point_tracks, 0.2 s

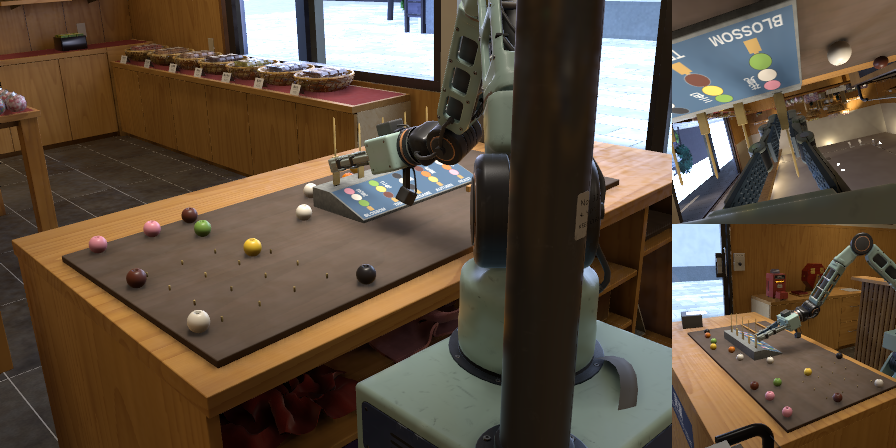R 13 -114 1347, -61 7 79, -75 27 -60, 14. Base. Camera 468, -5 -93 -35
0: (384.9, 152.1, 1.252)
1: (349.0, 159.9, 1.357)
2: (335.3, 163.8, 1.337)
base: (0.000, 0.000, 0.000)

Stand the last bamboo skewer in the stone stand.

0: (385.0, 155.1, 1.254)
1: (348.1, 162.9, 1.358)
2: (336.3, 166.3, 1.340)
